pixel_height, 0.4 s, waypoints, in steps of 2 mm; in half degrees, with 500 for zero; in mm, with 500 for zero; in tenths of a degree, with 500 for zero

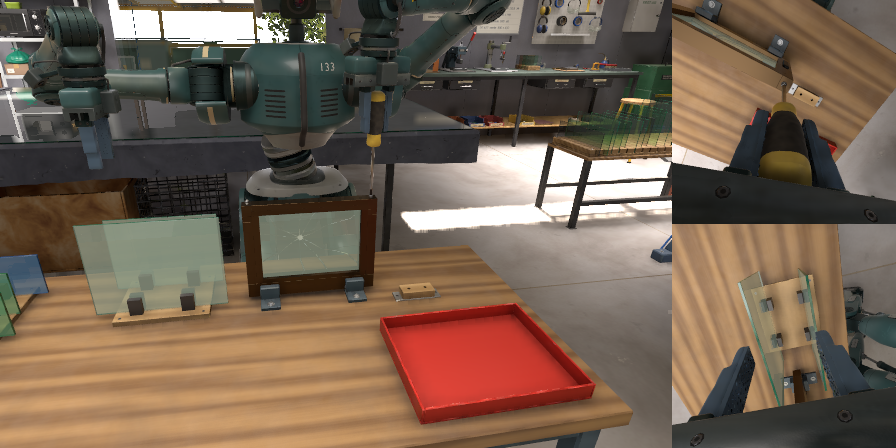R -416 206 744, 0 100 0, -17 0 99, 57. L 73 161 811, -1 100 1, 91 0 41, 29. Base. Camera 1279, 0 41 91, 100 -1 0

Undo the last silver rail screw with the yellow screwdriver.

R101156536500500499500 L374120563499464499472 B500500500
